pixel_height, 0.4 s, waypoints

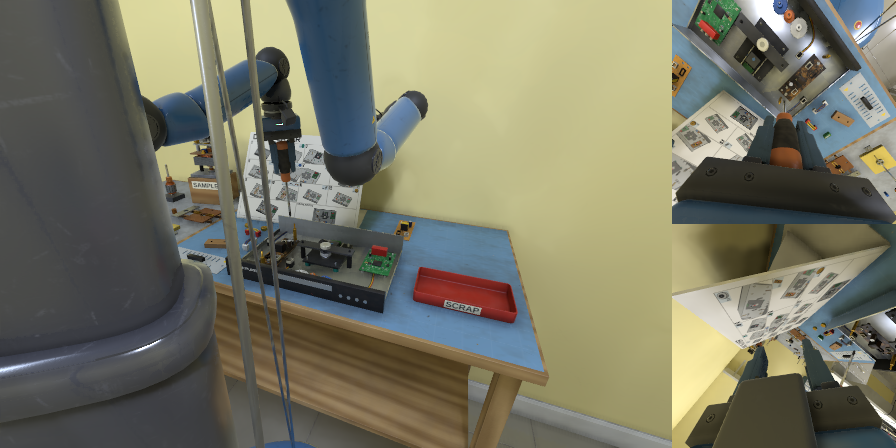R 36 194 895, -68 60 43, 12 66 -74, 50. L -127 200 756, 5 100 6, -97 6 -24, 30. Base. Camera 436, 0 43 90, 100 -1 0

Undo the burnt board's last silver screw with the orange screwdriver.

R347152242 L284167232503579505471 B500500500
